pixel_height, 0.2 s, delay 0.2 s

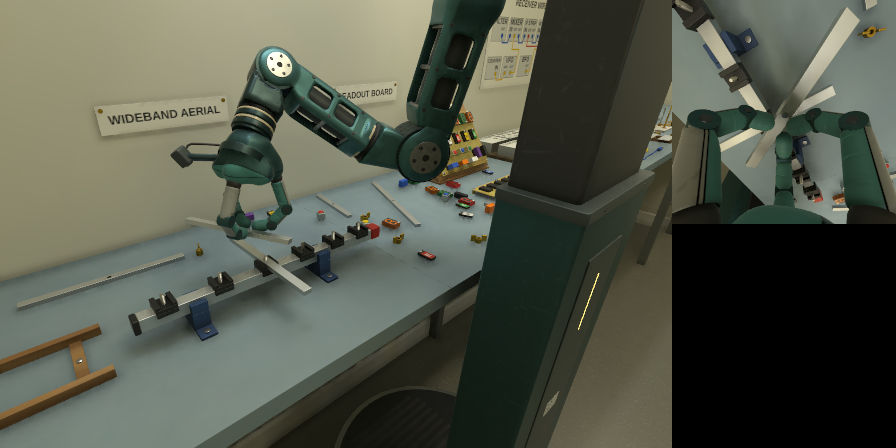R -137 270 525, -9 100 -3, 31 6 95, 13, tips 0 -20 137, 10 6 134, -10 6 134. Base. Camera 368, 0 44 90, 100 0 0

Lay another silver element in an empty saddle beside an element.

R303235086514557486487t500511494i494496494m506497495 B500500500
